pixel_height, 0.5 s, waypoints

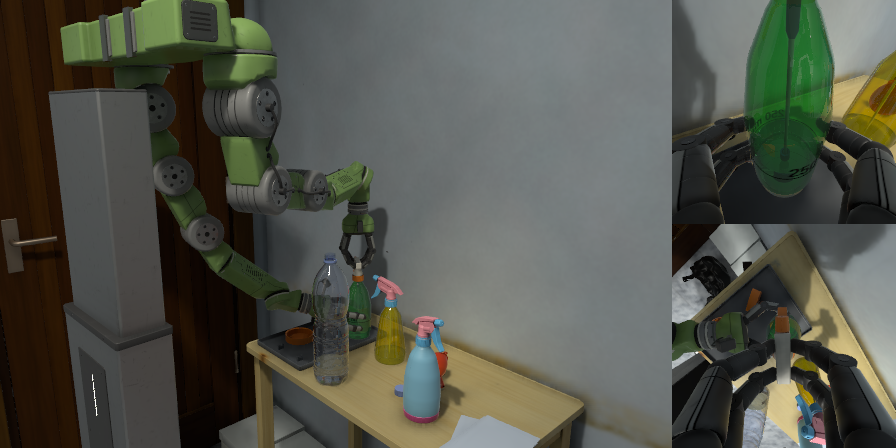R 62 448 1474, 0 100 1, 100 -1 10, 9, tips 19 -13 146, 18 12 146, -18 12 146, -18 -13 146. L 63 617 1468, 95 29 7, 8 -1 -100, 66, tips 18 43 146, 18 -40 141, -18 -40 140, -18 44 146. Base. Camera 681, 0 22 98, 100 1 0

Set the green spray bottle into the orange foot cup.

R358261234500540500491t500527485i500465478m500462475r500535478 L357315064502499500485t500476496i500532490m500532489r500462490 B500500500
